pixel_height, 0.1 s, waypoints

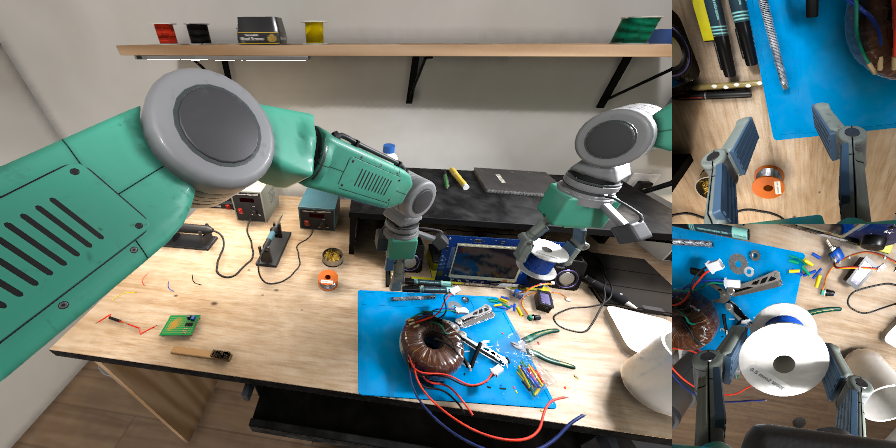R 374 322 343, 0 100 0, 99 0 -10, 62. L 129 443 408, 0 100 0, 2 0 -100, 50. Base. Camera 532, 0 59 81, 100 0 0

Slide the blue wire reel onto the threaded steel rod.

R542255210500499499490 L391275089500499500501 B500499500
